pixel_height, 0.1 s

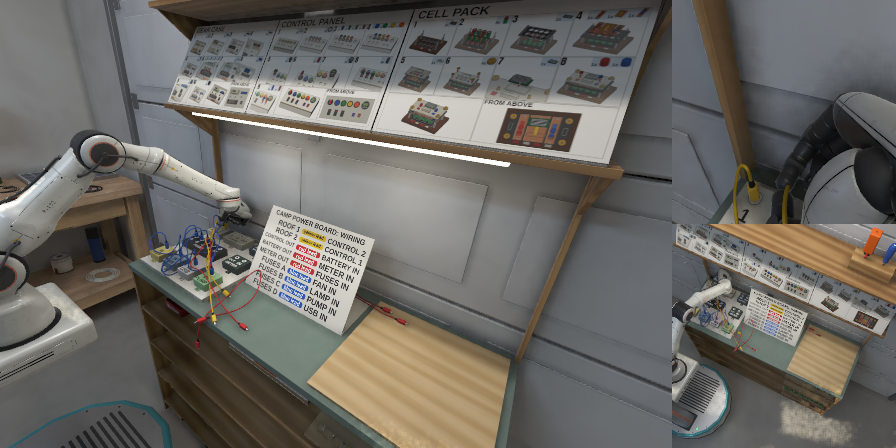R -470 583 1265, -52 81 26, 44 -1 90, 0, tips 24 52 154, 27 72 156, 9 62 103, -14 57 91, -30 55 82. Base. Camera 662, 3 40 91, 100 -6 0

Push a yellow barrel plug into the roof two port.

R224222079500500500500t501506498i501494497m500500495r500500496l501501496 B500500500
